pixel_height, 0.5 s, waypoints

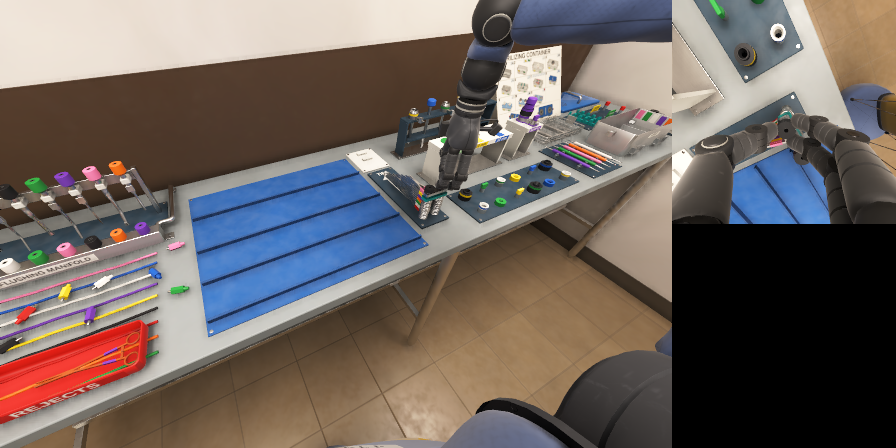R 290 418 597, 0 100 1, -11 1 -99, 12, tips 0 -19 175, 15 18 178, -15 14 178. Base. Head -14 44. Camera 539, 0 70 71, 100 0 0

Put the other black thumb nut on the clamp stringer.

R445179118500609500488t500507498i500494498m500494498 B500501500 E501500
